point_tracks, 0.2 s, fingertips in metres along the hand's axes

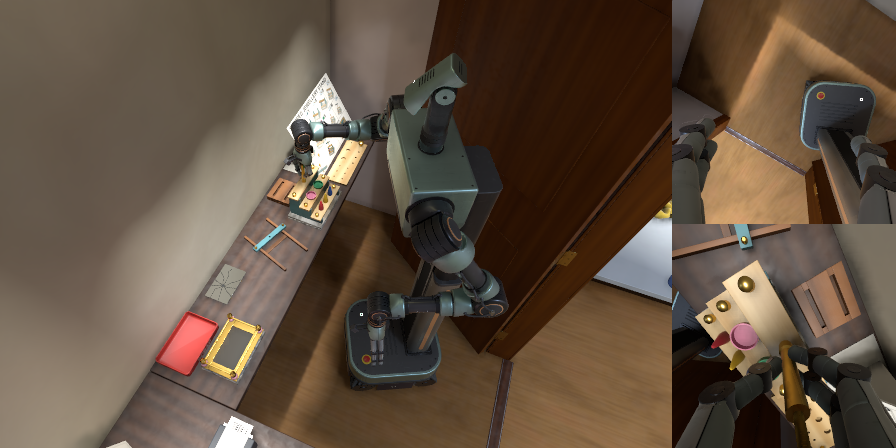R -130 -206 1777, -2 55 84, -63 -66 41, 2, tips 0 -9 146, 12 12 147, -12 8 147. L 128 402 1488, 0 66 75, -10 -75 66, 126, tips 0 75 145, 12 -74 147, -12 -74 147. Base. Camera 1513, 1 -59 -81
0: (301.9, 152.4, 1.676)
1: (304.7, 174.1, 1.772)
2: (301.5, 170.8, 1.781)
3 thumb: (0.000, -0.009, 0.146)
4 index: (0.012, 0.012, 0.147)
5 middle: (-0.012, 0.008, 0.147)
10: (375.1, 323.7, 1.398)
11: (369.3, 321.5, 1.536)
12: (376.1, 361.2, 1.440)
13 thumb: (0.000, 0.075, 0.145)
14 index: (0.012, -0.074, 0.147)
15 middle: (-0.012, -0.074, 0.147)
base: (0.000, 0.000, 0.000)

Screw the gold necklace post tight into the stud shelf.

0: (301.1, 152.6, 1.677)
1: (303.6, 174.4, 1.772)
2: (302.0, 170.9, 1.782)
3 thumb: (0.000, 0.001, 0.142)
4 index: (0.012, 0.003, 0.144)
5 middle: (-0.012, 0.002, 0.144)
10: (375.1, 323.7, 1.398)
11: (369.3, 321.5, 1.536)
12: (376.0, 361.1, 1.440)
